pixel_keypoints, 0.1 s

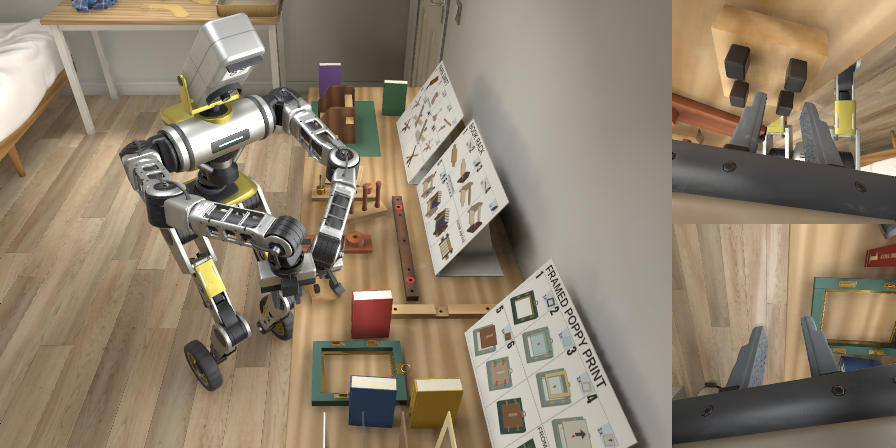R -104 161 1123, -5 66 75, 96 -16 21, 34. L -61 139 1398, -17 39 90, -93 23 -28, 34. Base. Camera 1068, 0 -76 -65

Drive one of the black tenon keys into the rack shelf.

R450560500 L483556504467582504486574504 B500500500
